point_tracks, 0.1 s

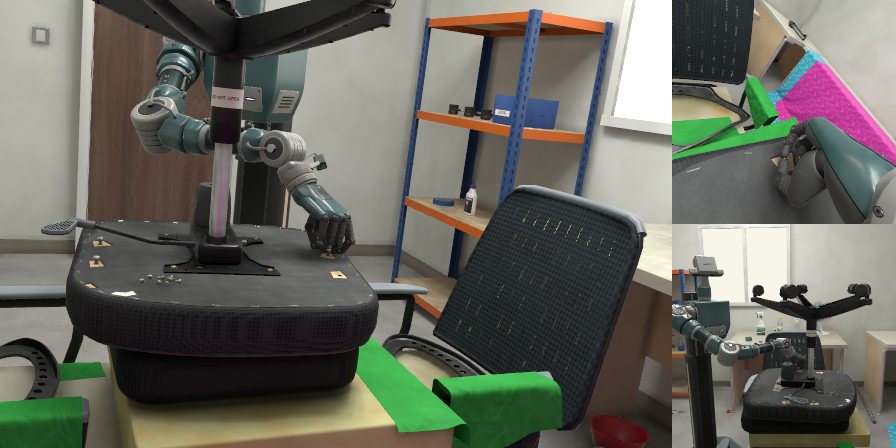R -13 61 1292, -4 99 16, 84 12 -53, 0, tips 18 37 105, 21 53 107, 6 45 62, -10 43 56, -22 42 51. Camera 1144, 11 -97 -21
0: (330.5, 192.2, 1.274)
1: (323.7, 254.5, 1.298)
2: (332.5, 256.0, 1.287)
3: (0.018, 0.037, 0.105)
4: (0.021, 0.053, 0.107)
5: (0.006, 0.045, 0.062)
6: (-0.010, 0.043, 0.056)
7: (-0.022, 0.042, 0.051)

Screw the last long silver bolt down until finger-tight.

0: (329.7, 192.3, 1.271)
1: (322.8, 254.7, 1.295)
2: (331.6, 256.3, 1.284)
3: (0.025, 0.048, 0.099)
4: (0.021, 0.044, 0.101)
6: (-0.011, 0.043, 0.056)
